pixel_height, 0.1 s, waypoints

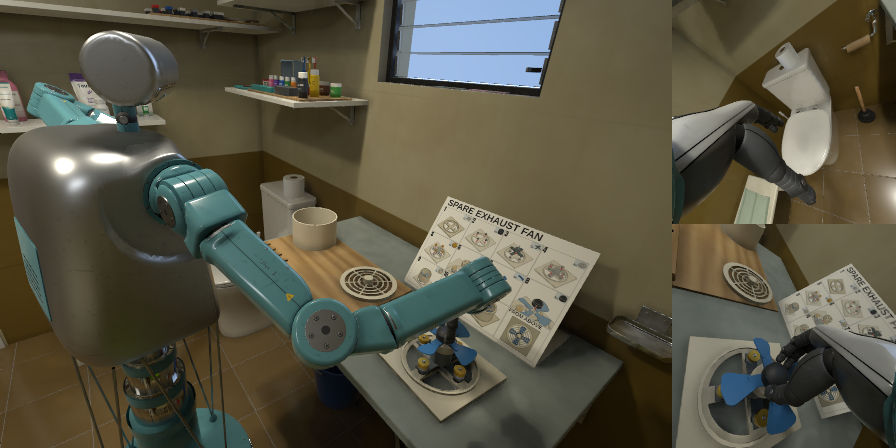R 265 518 583, 0 100 -1, 21 1 98, 38, tips 16 20 124, 24 73 125, 7 74 125. L -540 470 1222, 0 100 0, -28 0 -96, 96, tips 15 12 123, 21 -106 124, 4 -106 125. Base. Camera 627, 2 42 91, 100 -4 0

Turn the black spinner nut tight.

R446329108501509500481t500512498i499495499m500496498 L187194156500501500500 B500500500
